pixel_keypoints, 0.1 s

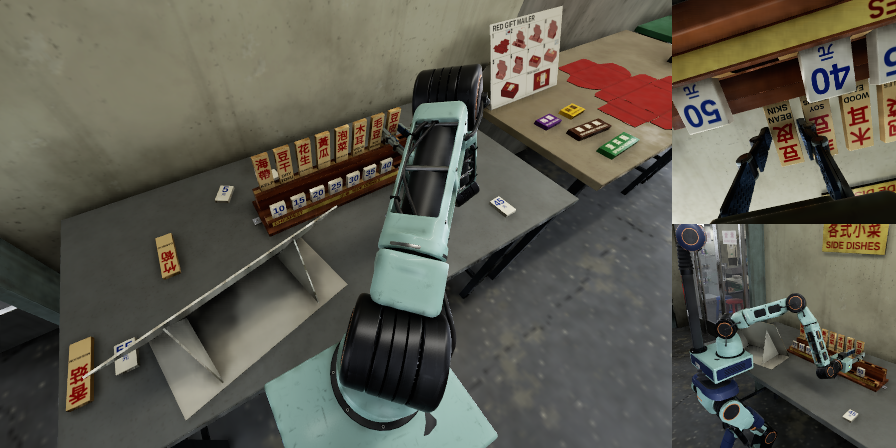R 182 -281 884, -49 -69 53, -87 39 -30, 47. Base. Camera 1461, 0 -60 -80

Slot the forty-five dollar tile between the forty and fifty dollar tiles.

R587401488 B500500500
